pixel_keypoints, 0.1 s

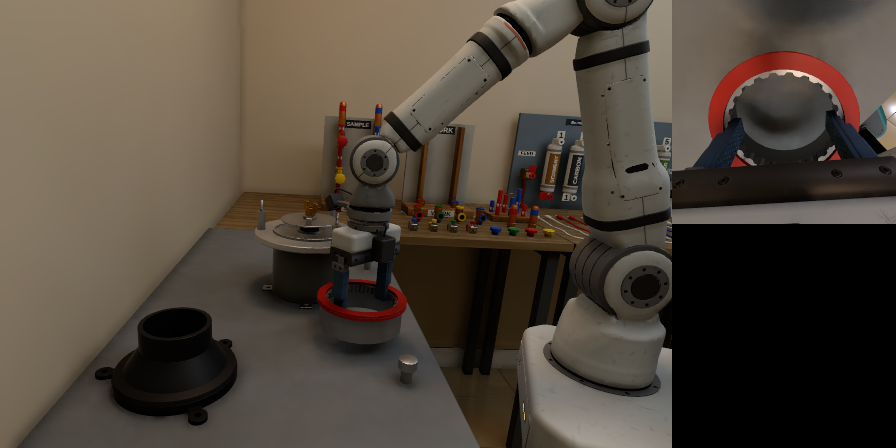R 41 121 699, -7 97 25, 73 -12 68, 86. Camera 1175, 6 -97 -25

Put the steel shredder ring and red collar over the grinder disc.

R534455481500578473551556489
